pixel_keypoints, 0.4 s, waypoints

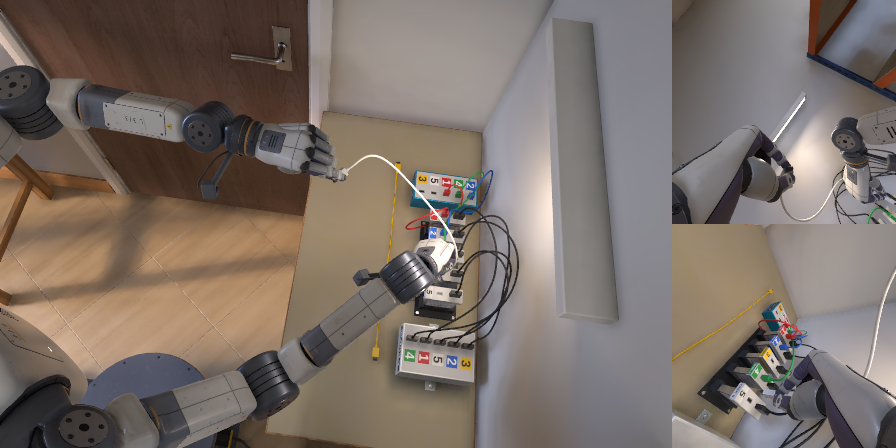R 215 107 1069, 46 53 72, 17 -84 51, 0, tips 15 40 125, 16 52 126, 6 44 67, -10 42 60, -22 41 54. L -1 -81 853, 79 28 54, -54 -8 84, 0, tips 15 -38 124, 16 -56 126, 7 -45 63, -10 -43 56, -22 -41 51. Base. Camera 2000, 4 -40 -91

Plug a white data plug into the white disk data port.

R583557523605599521606586519t500507498i501492498m500500500r500500500l500500500 L436400497495438496501438495t502483494i503518493m500500500r500500500l501501501 B500500500
